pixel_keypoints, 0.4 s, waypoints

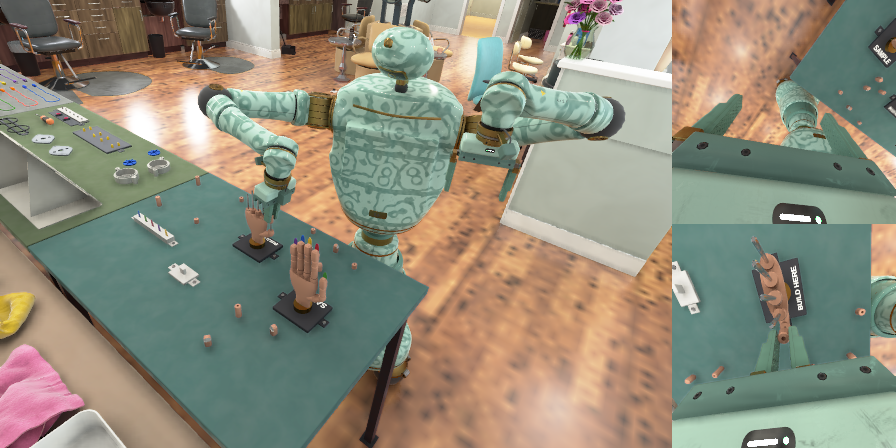R -182 -22 1049, -23 71 66, 60 -43 67, 15. L 313 -77 847, -7 81 58, -97 -20 17, 110. Base. Camera 749, 7 -81 -58

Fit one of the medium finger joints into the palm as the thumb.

R440442507431495509438489503 L653373500608440500666456500 B500500500
